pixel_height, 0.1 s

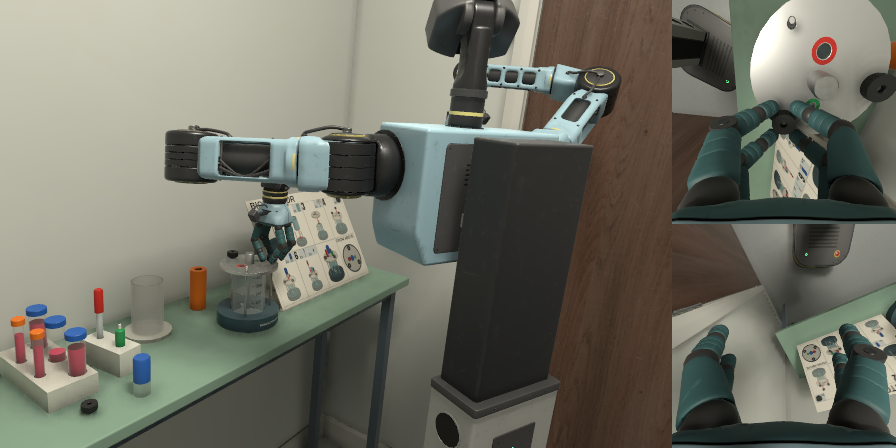R 336 136 1355, 0 100 0, -86 0 -51, 112, tips 19 -66 131, 19 66 131, -19 66 131, -19 -66 131. L -125 383 1164, 0 100 0, -87 0 49, 11, tips 18 14 131, 19 -14 131, -19 -14 131, -19 14 131. Base. Camera 546, 2 24 97, 100 -8 0

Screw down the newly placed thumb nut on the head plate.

R455158411 L271255163500435500501t500500499i500499500m500500500r500500500 B500500500
